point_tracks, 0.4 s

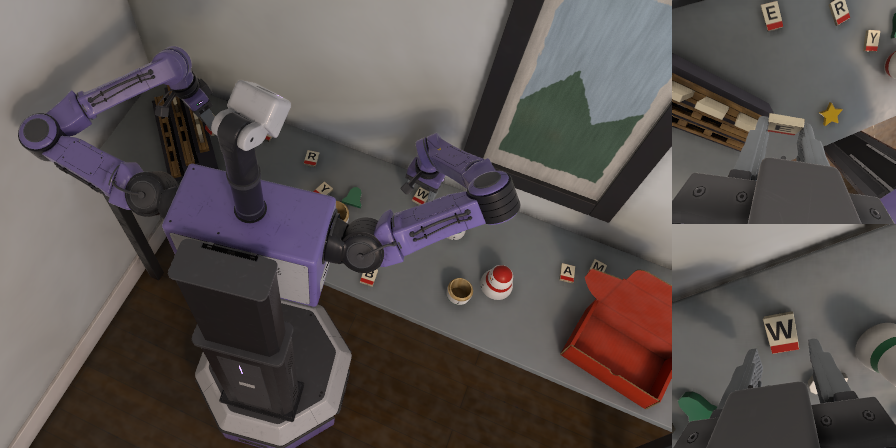R 239 -86 1818, -2 47 88, 85 47 -23, 55. L -338 -275 1708, 25 49 84, 60 60 -53, 35. Base. Camera 1595, 2 -48 -88
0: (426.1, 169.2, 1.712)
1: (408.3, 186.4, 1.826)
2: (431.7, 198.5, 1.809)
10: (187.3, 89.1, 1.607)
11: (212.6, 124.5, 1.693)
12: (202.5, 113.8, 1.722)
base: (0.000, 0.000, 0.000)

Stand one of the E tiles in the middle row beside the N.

0: (426.1, 169.1, 1.712)
1: (408.3, 186.3, 1.827)
2: (431.7, 198.4, 1.809)
10: (146.6, 77.8, 1.646)
11: (179.3, 102.2, 1.740)
12: (177.0, 97.5, 1.750)
